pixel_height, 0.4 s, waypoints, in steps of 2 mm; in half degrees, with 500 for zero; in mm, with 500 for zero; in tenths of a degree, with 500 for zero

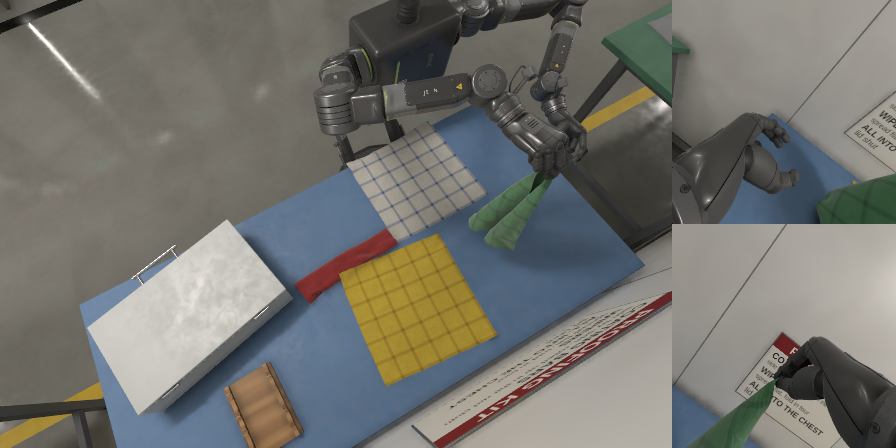R 399 707 394, 38 79 -48, 49 -61 -62, 0, tips 14 44 124, 22 50 126, 5 44 124, -10 43 56, -22 42 51. L 606 997 608, -35 33 -87, -93 0 37, 43, tips 15 -18 125, 23 -76 126, 6 -76 125, -10 -40 66, -21 -39 59. Base. Camera 2019, -6 92 38, 100 6 0

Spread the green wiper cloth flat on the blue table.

R548170656501475501500t504528486i498485493m499490493r500500500l500500500 L561157510497503501499t500499500i500500500m500500500r500500500l499500500 B500500500
